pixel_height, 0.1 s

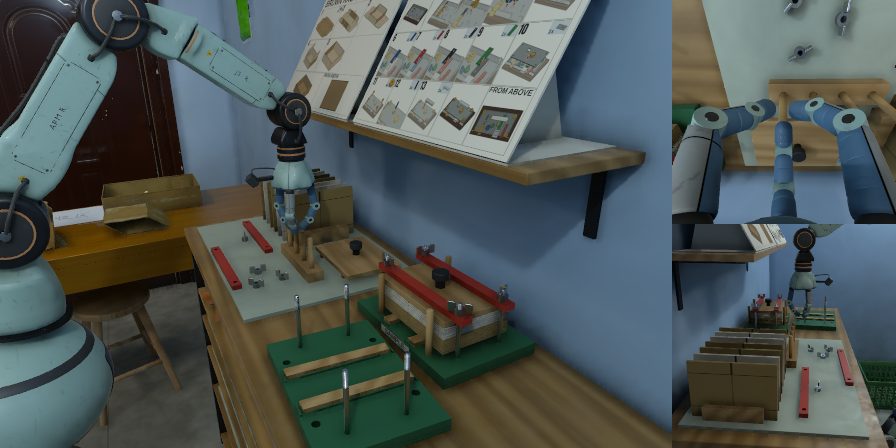R -103 368 993, -1 100 -1, 11 1 99, 14, tips 0 -18 145, 12 7 145, -12 7 145. Base. Camera 513, -1 35 94, 100 4 0

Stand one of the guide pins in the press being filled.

R295224145500501500509t500497501i505503502m495503502 B500500500
